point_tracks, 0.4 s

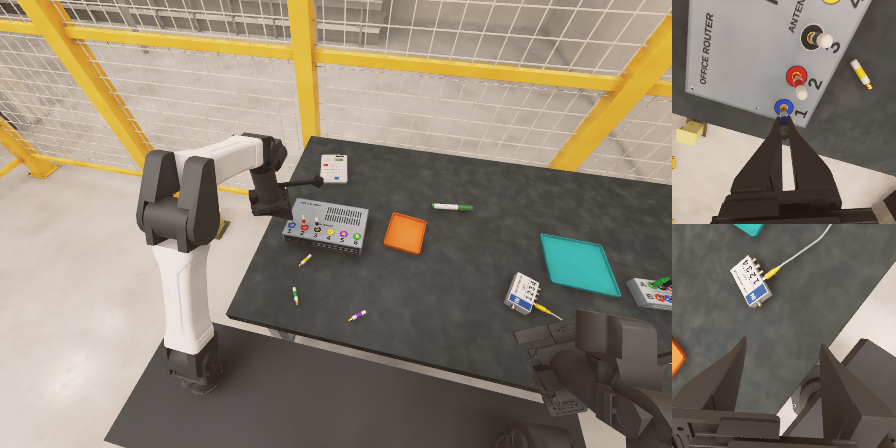R 423 219 481, 32 17 93, 28 92 -27, 75. L -133 -23 790, -1 62 79, 23 77 -60, 7. Camera 699, 0 -61 -79
0: (618.6, 369.1, 0.369)
1: (560.4, 319.7, 0.494)
2: (588.5, 375.7, 0.468)
10: (283.6, 185.0, 0.696)
11: (290.0, 218.6, 0.782)
12: (288.8, 211.6, 0.798)

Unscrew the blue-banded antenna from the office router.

0: (618.7, 369.2, 0.369)
1: (560.5, 319.8, 0.494)
2: (588.5, 375.8, 0.468)
10: (283.5, 184.6, 0.694)
11: (290.4, 221.0, 0.774)
12: (288.2, 208.8, 0.803)
